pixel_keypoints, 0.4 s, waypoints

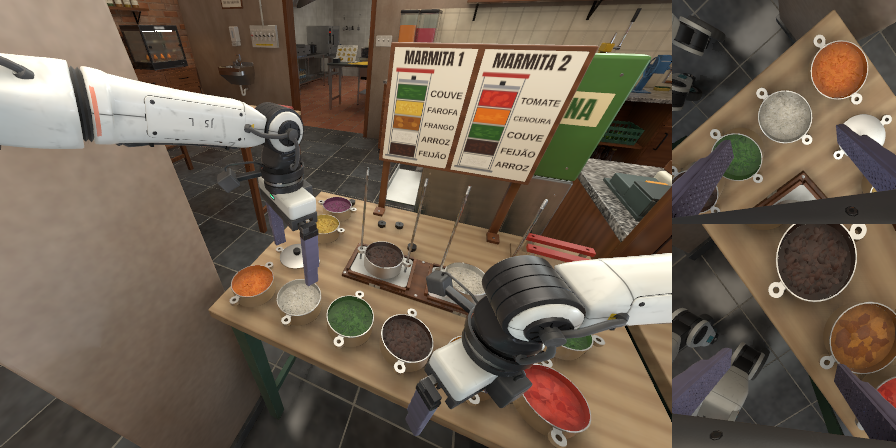R 177 273 395, 0 79 61, 92 -24 31, 128. L -86 67 528, 0 80 60, -57 -49 65, 128. Base. Head 0 37. Camera 548, 0 -80 -61

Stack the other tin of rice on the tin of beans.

R636726482571817477645743492 L454507564445543551477606562 B500500500
